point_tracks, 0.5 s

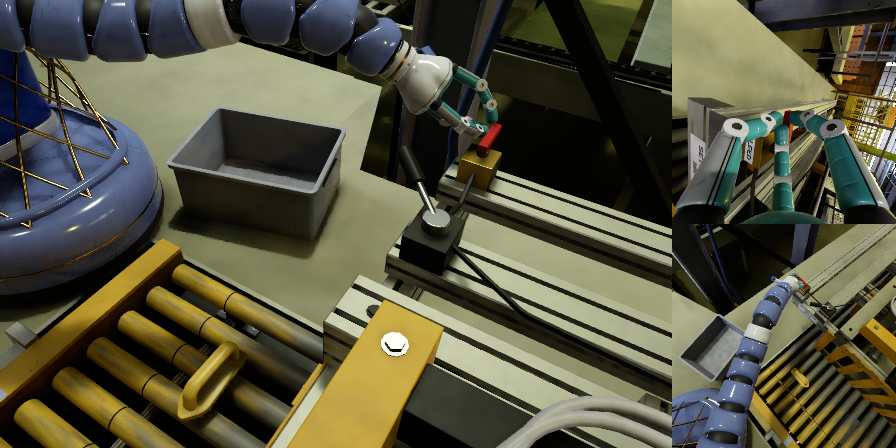R 226 -156 763, 83 49 26, 36 -12 -92, 7, tips 0 -10 147, 11 9 148, -10 3 146. Camera 935, 2 -72 -69
0: (419.9, 78.7, 0.732)
1: (474.9, 125.5, 0.776)
2: (486.2, 120.0, 0.751)
3: (0.000, -0.010, 0.147)
4: (0.011, 0.009, 0.148)
5: (-0.010, 0.003, 0.146)

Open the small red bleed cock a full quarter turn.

0: (405.6, 77.7, 0.736)
1: (461.4, 124.4, 0.778)
2: (471.8, 119.0, 0.754)
3: (0.000, -0.011, 0.147)
5: (-0.011, 0.004, 0.146)
